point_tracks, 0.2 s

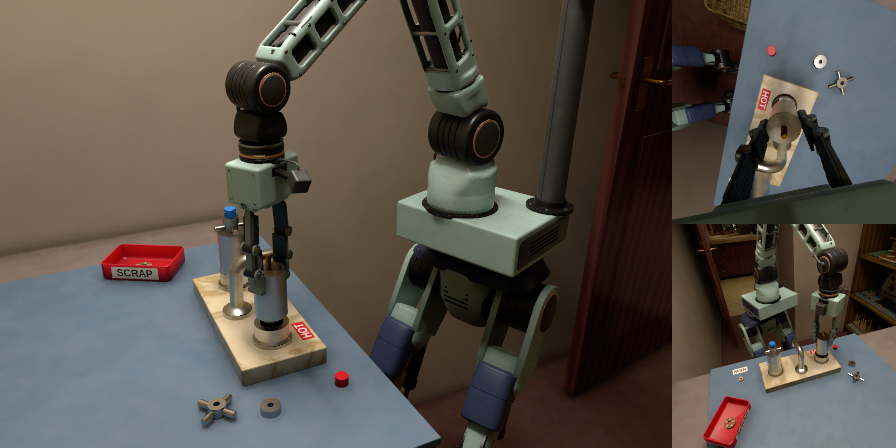R -102 74 904, 1 92 39, -52 34 -78, 49. Base. Camera 581, 0 -92 -39
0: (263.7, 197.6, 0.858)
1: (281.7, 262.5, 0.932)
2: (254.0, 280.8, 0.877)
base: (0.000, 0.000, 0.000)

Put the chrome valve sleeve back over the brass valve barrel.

0: (264.0, 202.8, 0.861)
1: (280.1, 268.2, 0.931)
2: (256.2, 284.2, 0.884)
